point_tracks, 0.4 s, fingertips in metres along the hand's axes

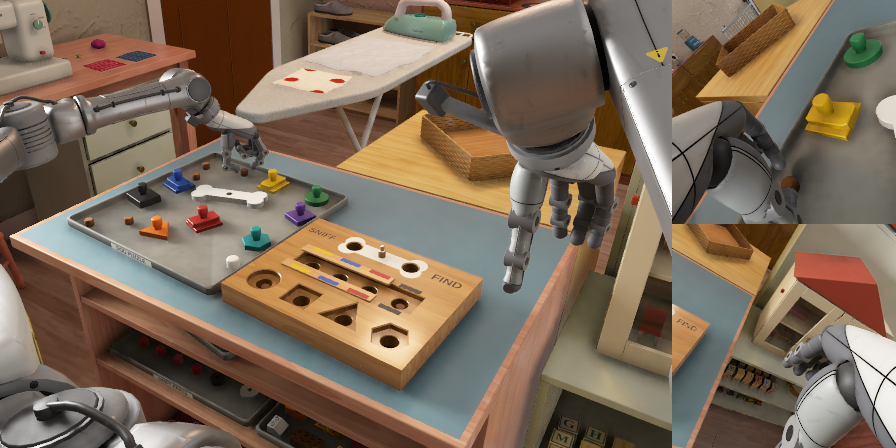R 200 27 595, -1 87 50, 71 -34 61, 104, tips 9 -10 133, 25 112 135, 7 113 135, -11 113 131. L -208 -125 1390, 4 86 51, -94 20 -27, 11, tips 17 -32 122, 18 -71 123, 7 -47 80, -11 -43 71. Camera 611, 1 -87 -50
0: (562.7, 135.3, 0.535)
1: (504.4, 275.2, 0.557)
2: (568.7, 228.2, 0.633)
3 thumb: (0.009, -0.010, 0.133)
4 index: (0.025, 0.112, 0.135)
5 middle: (0.007, 0.113, 0.135)
6 ring: (-0.011, 0.113, 0.131)
10: (237.5, 118.7, 1.328)
11: (237.3, 169.5, 1.385)
12: (250.7, 167.0, 1.394)
13 thumb: (0.017, -0.032, 0.122)
14 index: (0.018, -0.071, 0.123)
15 middle: (0.007, -0.047, 0.080)
16 ring: (-0.011, -0.043, 0.071)

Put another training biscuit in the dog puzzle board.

0: (562.5, 135.2, 0.535)
1: (504.3, 275.2, 0.557)
2: (568.5, 228.1, 0.633)
10: (237.3, 120.3, 1.330)
11: (238.4, 170.7, 1.388)
12: (249.1, 168.7, 1.395)
13 thumb: (0.017, -0.037, 0.122)
14 index: (0.019, -0.067, 0.123)
15 middle: (0.007, -0.047, 0.079)
16 ring: (-0.011, -0.043, 0.070)
